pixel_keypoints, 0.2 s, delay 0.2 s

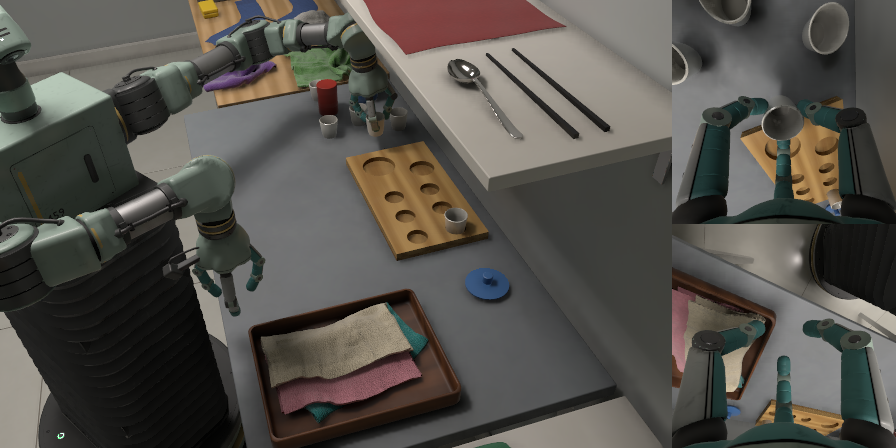R -174 119 1088, 6 76 65, -17 -63 76, 50, tips 0 -33 147, 29 16 146, -29 17 146. L 97 -255 1550, 21 69 69, 87 -46 19, 39, tips 0 25 146, 25 -14 146, -24 -15 146. Base. Camera 899, -6 -76 -65

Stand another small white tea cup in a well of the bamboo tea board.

R385525500399628498397579502t500500500i500500500m500500500 L550303454567364452549373457t500494497i491505497m508505497 B500500500
